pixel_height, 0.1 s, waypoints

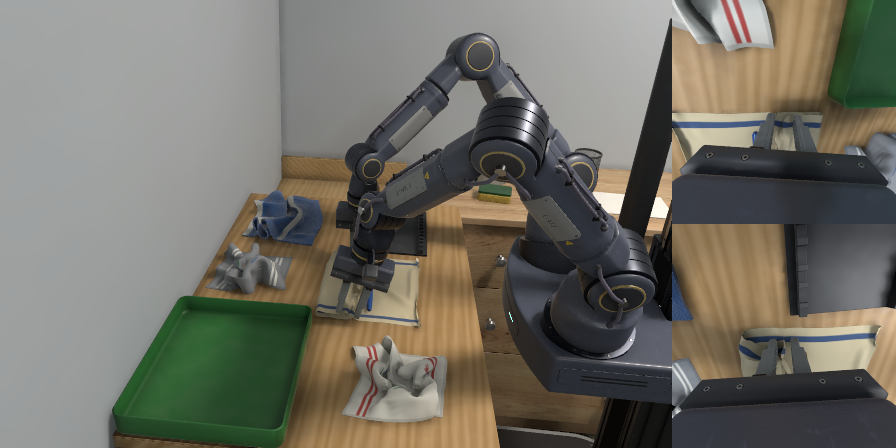R 70 689 1201, 0 100 0, 99 0 -13, 19. L 41 685 981, -24 97 3, -96 -24 13, 26. Base. Camera 706, 1 46 89, 100 -2 0

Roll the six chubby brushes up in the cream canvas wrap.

R359253017500499500500 L348308021500500500499 B500500500
